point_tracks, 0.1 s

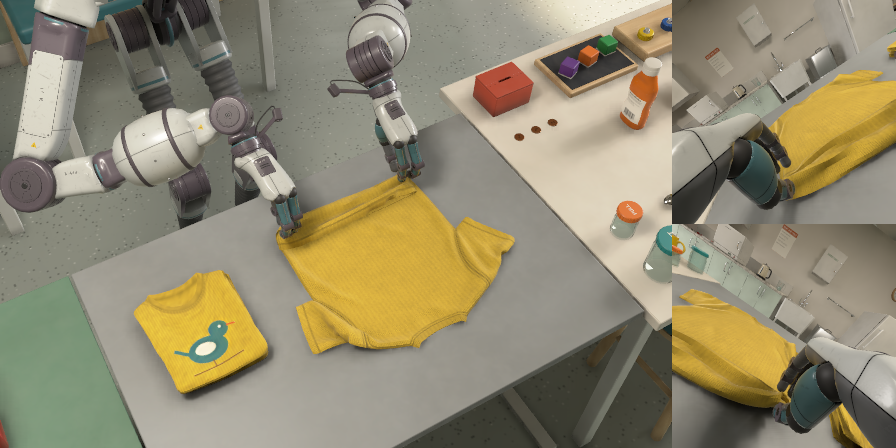R -108 -3 1768, 14 78 61, 49 48 -73, 19, tips 21 38 153, 30 78 154, 6 78 154. L 142 -123 1861, 14 77 62, -49 -50 72, 20, tips 21 -38 153, 30 -78 155, 6 -79 154. Base. Camera 1432, -1 -62 -78
0: (273.9, 175.8, 1.695)
1: (280.2, 217.2, 1.782)
2: (288.5, 226.1, 1.754)
3: (0.021, 0.038, 0.153)
4: (0.030, 0.078, 0.154)
5: (0.006, 0.078, 0.154)
10: (393.6, 122.8, 1.786)
11: (393.8, 164.1, 1.875)
12: (403.5, 172.2, 1.846)
13: (0.021, -0.038, 0.153)
14: (0.030, -0.078, 0.155)
15: (0.006, -0.079, 0.154)
base: (0.000, 0.000, 0.000)

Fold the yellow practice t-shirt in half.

0: (274.2, 175.5, 1.694)
1: (279.2, 215.4, 1.786)
2: (288.5, 225.8, 1.755)
3: (0.021, 0.036, 0.153)
4: (0.030, 0.080, 0.154)
5: (0.006, 0.080, 0.154)
10: (393.9, 122.7, 1.785)
11: (392.7, 163.0, 1.877)
12: (403.0, 171.9, 1.847)
13: (0.021, -0.037, 0.153)
14: (0.030, -0.079, 0.155)
15: (0.006, -0.080, 0.154)
